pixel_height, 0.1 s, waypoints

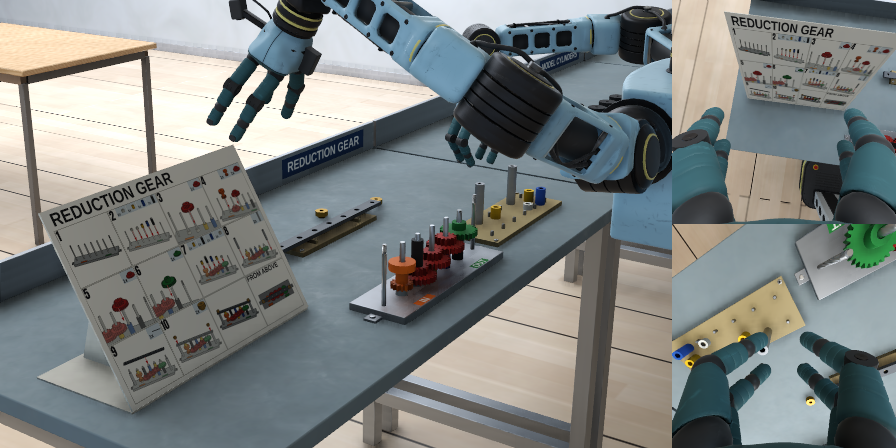R 270 569 1988, -1 100 -1, -89 -1 -46, 30, tips 18 -23 131, 19 23 131, -19 22 131, -19 -22 131. L -111 331 1367, -42 88 21, 45 0 89, 112, tips 19 66 131, 19 -66 131, -19 -66 131, -19 66 131. Base. Camera 733, 0 34 94, 100 0 0

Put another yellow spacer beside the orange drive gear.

R490153148501517499501t500500500i500500499m500500500r500500500 L252112402500500500500 B500500500
